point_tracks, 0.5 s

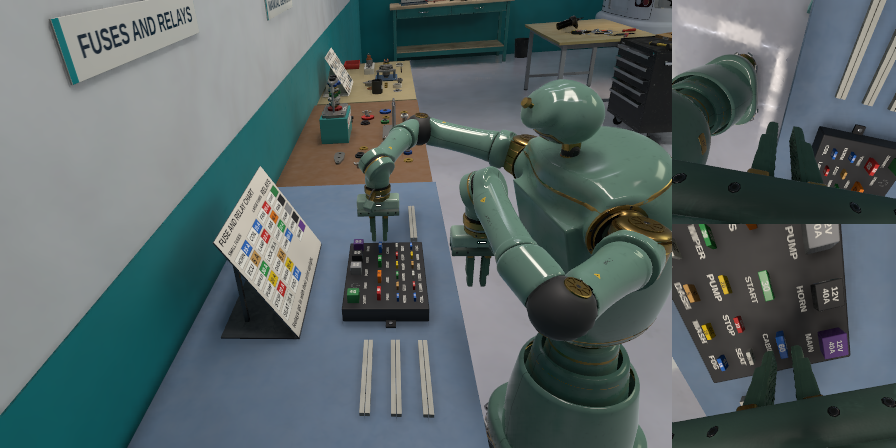R 120 33 1337, 8 88 47, -99 2 12, 19. L 294 116 1015, 7 87 49, -99 2 12, 15. Base. Camera 765, -8 -87 -48
0: (376.9, 195.7, 1.280)
1: (385.6, 234.9, 1.334)
2: (371.5, 235.2, 1.339)
10: (479.3, 229.1, 0.956)
11: (466.6, 278.5, 1.017)
12: (483.9, 278.5, 1.013)
base: (0.000, 0.000, 0.000)

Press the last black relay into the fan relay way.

0: (374.5, 175.7, 1.367)
1: (388.1, 213.1, 1.419)
2: (365.0, 213.7, 1.428)
10: (479.4, 228.9, 0.957)
11: (466.7, 278.4, 1.017)
12: (483.9, 278.3, 1.013)
